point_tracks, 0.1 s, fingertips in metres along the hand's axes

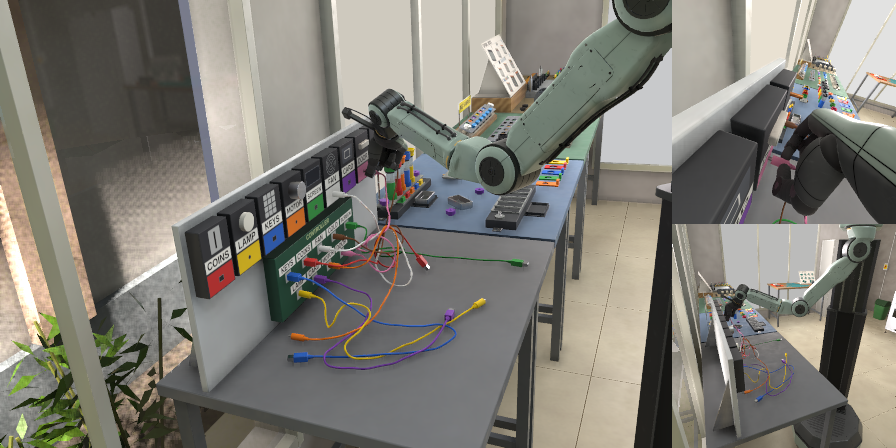R 100 -128 1657, -26 82 52, 47 -36 80, 0, tips 22 42 129, 25 67 131, 8 55 75, -14 52 67. Base. Camera 1550, -8 -93 -36
0: (386.6, 133.6, 1.595)
1: (371.3, 175.3, 1.649)
2: (374.5, 173.1, 1.665)
3 thumb: (0.022, 0.042, 0.129)
4 index: (0.025, 0.067, 0.131)
5 middle: (0.008, 0.055, 0.075)
6 ring: (-0.014, 0.052, 0.067)
base: (0.000, 0.000, 0.000)

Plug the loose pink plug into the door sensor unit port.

0: (386.2, 133.5, 1.596)
1: (370.8, 175.3, 1.649)
2: (374.1, 173.0, 1.666)
3 thumb: (0.026, 0.064, 0.117)
4 index: (0.030, 0.046, 0.117)
